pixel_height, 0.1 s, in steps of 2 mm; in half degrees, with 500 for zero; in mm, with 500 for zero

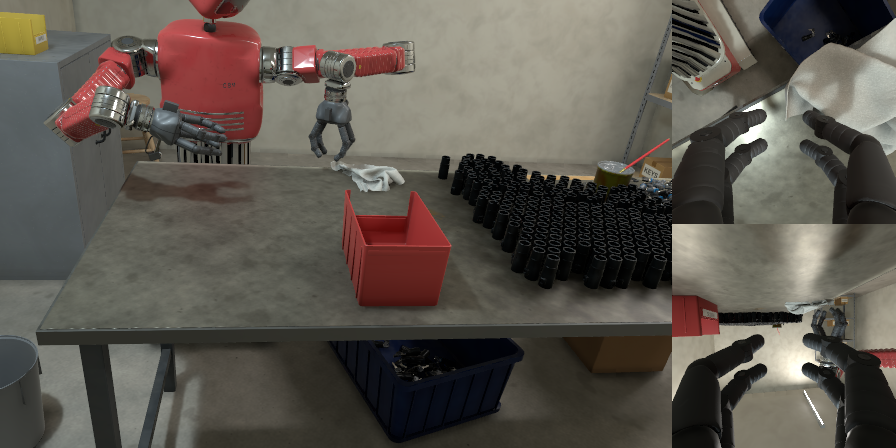R -243 395 1192, 92 31 24, -25 -1 97, 39, tips 18 -28 146, 18 28 146, -18 28 146, -18 -28 146. L 24 483 1426, 0 100 0, 92 0 -39, 37, tips 18 27 146, 18 -26 147, -18 -26 147, -18 26 146. Camera 1298, 4 44 90, 100 -8 0

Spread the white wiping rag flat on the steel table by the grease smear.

R216140452500500500501t500500500i500500500m500500500r500500500 L330153407500500500499t500499500i500502500m500502500r500499500
